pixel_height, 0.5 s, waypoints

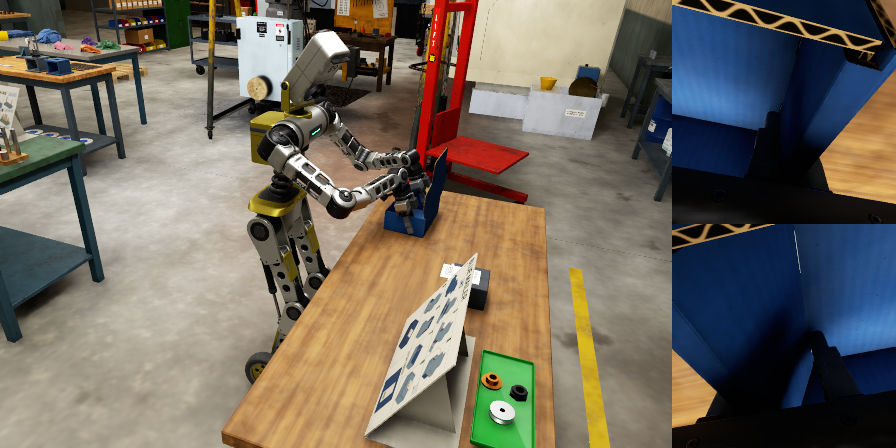R 324 862 1623, 34 93 -15, 39 0 92, 44. L 411 858 1820, 40 90 -18, 41 0 91, 9. Base. Camera 887, 2 47 88, 100 -4 0

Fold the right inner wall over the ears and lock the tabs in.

R411226032497500494473 L425204028500500499492 B500500500
